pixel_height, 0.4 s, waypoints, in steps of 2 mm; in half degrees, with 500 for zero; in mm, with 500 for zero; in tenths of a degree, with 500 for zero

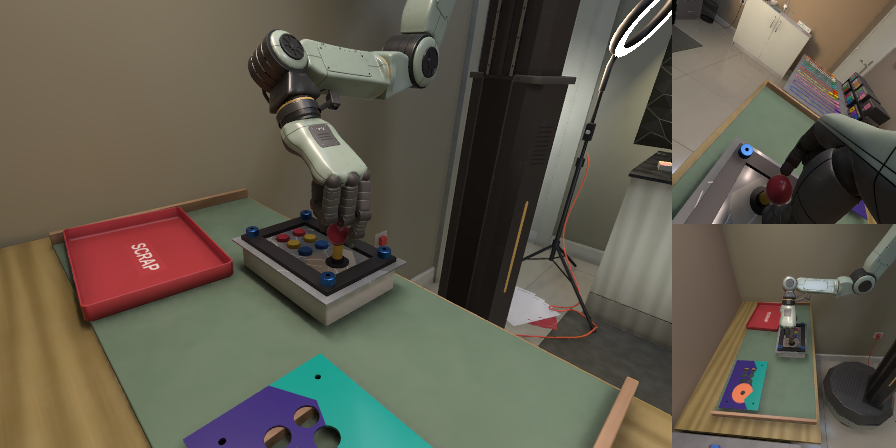R 9 242 520, 1 100 1, 63 0 -78, 25, tips 20 25 149, 20 87 150, 8 52 83, -13 49 74. Base. Camera 1166, 1 41 91, 100 -3 0

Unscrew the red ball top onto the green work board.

R337228462500570501498t499501500i499500500m500500506r500500506 B500500500
